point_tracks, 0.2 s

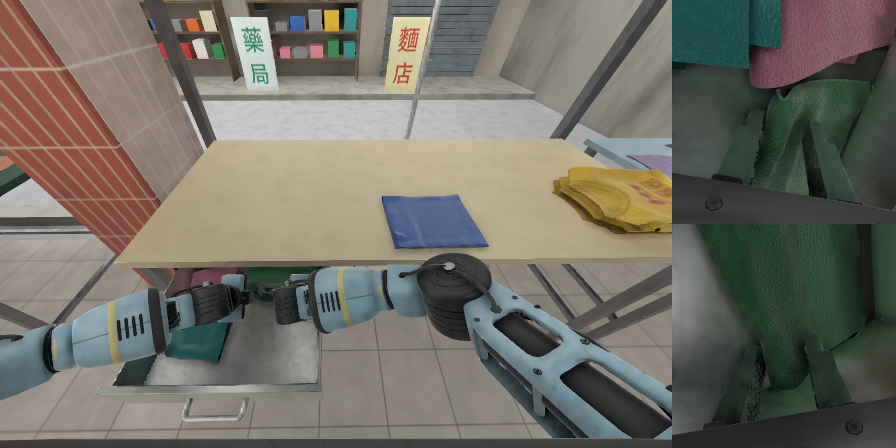R -91 204 677, 1 19 98, 1 -98 19, 32. L -262 205 675, 0 19 98, -1 -98 19, 32. Base. Head 0 45. Camera 1320, 0 -71 -71
0: (297.6, 296.7, 0.560)
1: (304.3, 300.7, 0.672)
2: (304.9, 282.6, 0.682)
10: (228.3, 297.4, 0.557)
11: (247.5, 283.1, 0.680)
12: (246.3, 301.2, 0.670)
base: (0.000, 0.000, 0.000)
head: (-0.001, 0.784)

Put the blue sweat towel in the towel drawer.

0: (297.4, 296.5, 0.557)
1: (304.2, 300.6, 0.670)
2: (304.8, 282.4, 0.679)
10: (228.1, 297.2, 0.555)
11: (247.4, 282.9, 0.677)
12: (246.2, 301.0, 0.668)
head: (-0.003, 0.785)
